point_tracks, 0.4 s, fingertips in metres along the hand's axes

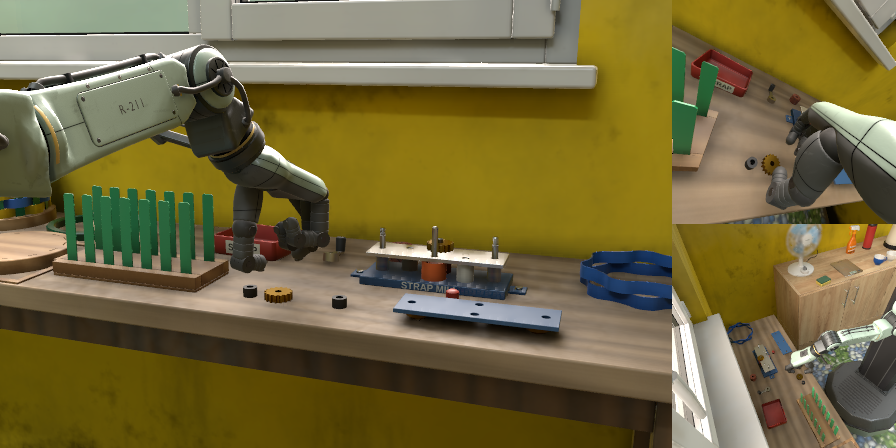R -68 53 915, 2 97 25, 72 -19 67, 27, tips 22 24 129, 22 88 130, 8 52 90, -13 49 80. Camera 304, 0 -97 -23
0: (275.7, 170.2, 0.885)
1: (265.2, 270.5, 0.899)
2: (294.2, 261.9, 0.930)
3 thumb: (0.022, 0.024, 0.129)
4 index: (0.022, 0.088, 0.130)
5 middle: (0.008, 0.052, 0.090)
6 ring: (-0.013, 0.049, 0.080)

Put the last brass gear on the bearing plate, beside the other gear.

0: (275.8, 172.6, 0.886)
1: (264.7, 272.8, 0.899)
2: (293.2, 264.2, 0.931)
3 thumb: (0.023, 0.024, 0.128)
5 middle: (0.008, 0.052, 0.089)
